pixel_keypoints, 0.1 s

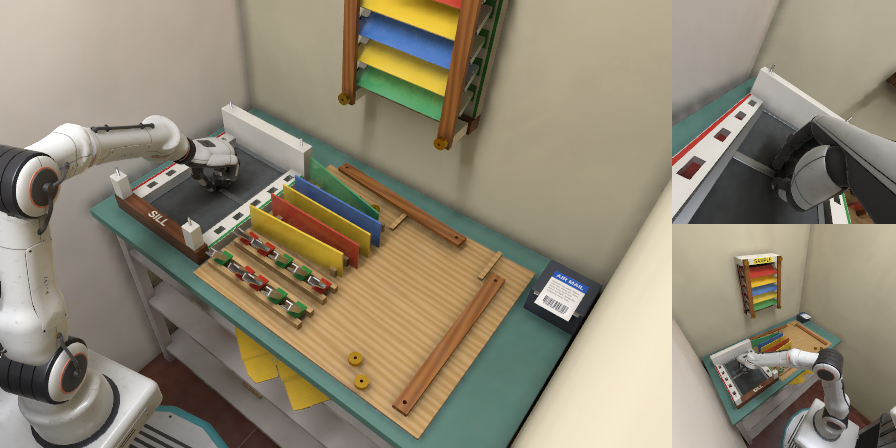R -322 -110 1494, -1 64 77, 69 -55 47, 12, tips 21 50 176, 34 83 177, 9 85 178, -15 60 80, -32 59 73. Base. Camera 1034, 2 -70 -72

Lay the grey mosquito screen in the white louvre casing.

R373391501373447498388432504t500489501i499508501m500507501r500498508l500499505
